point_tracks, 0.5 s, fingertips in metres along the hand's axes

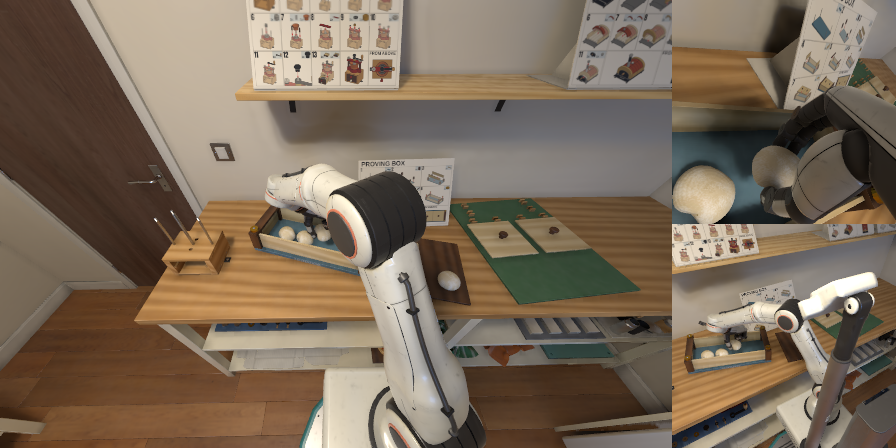R -52 23 879, 1 71 70, 82 -41 40, 52, tips 21 29 177, 34 102 178, 9 102 178, -14 57 92, -30 56 83. Base. Head 0 44. Camera 1615, 0 -72 -70
0: (319.8, 205.4, 0.795)
1: (313.9, 232.8, 0.865)
2: (329.2, 225.1, 0.894)
3 thumb: (0.021, 0.029, 0.177)
4 index: (0.034, 0.102, 0.178)
5 middle: (0.009, 0.102, 0.178)
6 ring: (-0.014, 0.057, 0.092)
7 little: (-0.030, 0.056, 0.083)
base: (0.000, 0.000, 0.000)
head: (0.001, 0.767)

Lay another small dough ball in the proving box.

0: (320.5, 217.7, 0.836)
1: (315.1, 242.7, 0.907)
2: (329.0, 235.4, 0.934)
3 thumb: (0.021, 0.032, 0.176)
4 index: (0.034, 0.100, 0.177)
5 middle: (0.009, 0.100, 0.177)
6 ring: (-0.014, 0.057, 0.093)
